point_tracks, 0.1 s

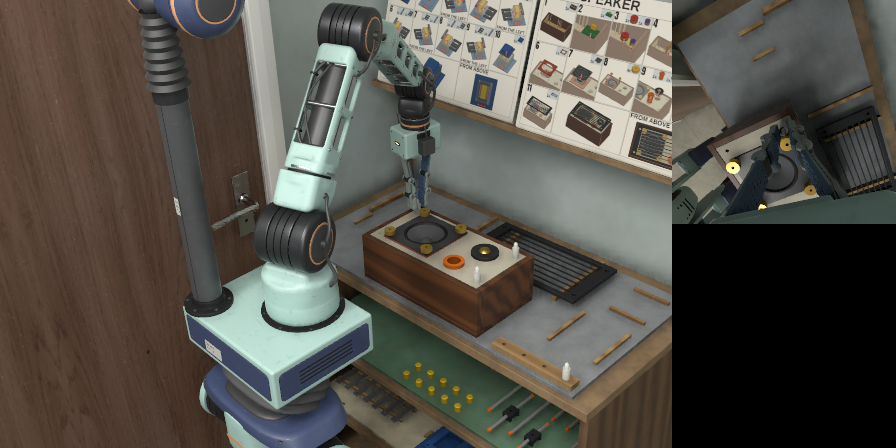R 184 -58 1910, 8 86 51, 85 -32 41, 16. Base. Camera 1090, -7 -86 -51
0: (415.0, 149.6, 1.849)
1: (410.1, 199.9, 1.903)
2: (423.1, 195.0, 1.917)
base: (0.000, 0.000, 0.000)

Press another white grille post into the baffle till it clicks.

0: (415.1, 149.1, 1.848)
1: (408.0, 200.3, 1.899)
2: (425.1, 193.8, 1.919)
